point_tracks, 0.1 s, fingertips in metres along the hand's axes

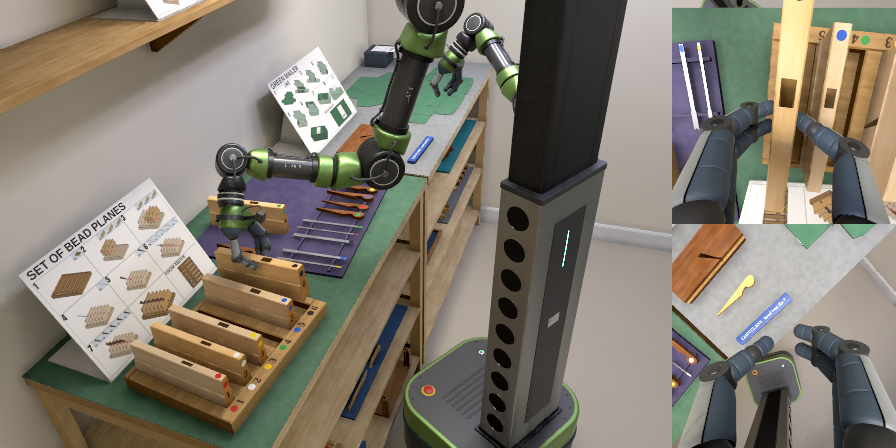R 358 -443 1970, -8 62 78, 89 -31 34, 22, tips 0 -20 146, 12 19 147, -12 19 147. L -185 83 1383, 37 82 45, -45 58 -69, 19, tips 0 19 144, 12 -17 146, -12 -17 146. Base. Camera 972, -8 -83 -55
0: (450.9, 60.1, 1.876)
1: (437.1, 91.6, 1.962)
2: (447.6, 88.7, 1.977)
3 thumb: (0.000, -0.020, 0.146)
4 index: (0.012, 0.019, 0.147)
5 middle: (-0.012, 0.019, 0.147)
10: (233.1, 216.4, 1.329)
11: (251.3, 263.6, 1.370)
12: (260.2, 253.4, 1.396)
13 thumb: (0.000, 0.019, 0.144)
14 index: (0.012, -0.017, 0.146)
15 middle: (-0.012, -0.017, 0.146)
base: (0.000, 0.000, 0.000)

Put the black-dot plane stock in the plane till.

0: (450.7, 60.1, 1.876)
1: (436.9, 91.7, 1.962)
2: (447.3, 88.7, 1.977)
4 index: (0.012, 0.019, 0.146)
5 middle: (-0.012, 0.019, 0.146)
10: (233.4, 219.1, 1.332)
11: (253.1, 264.1, 1.378)
12: (258.6, 257.9, 1.394)
13 thumb: (0.000, -0.002, 0.135)
14 index: (0.012, 0.002, 0.139)
15 middle: (-0.012, -0.002, 0.140)
